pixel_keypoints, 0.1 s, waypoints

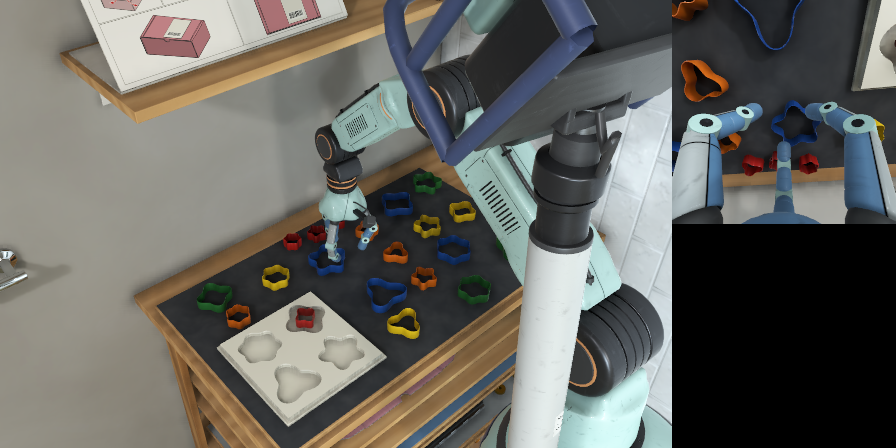R 17 45 1380, 3 80 60, -100 8 -4, 56, tips 0 -37 147, 31 18 146, -31 18 147. Base. Camera 1823, -3 -79 -62

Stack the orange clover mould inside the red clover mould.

R520435538537501537505505537t500500500i500501500m500501500 B500501500
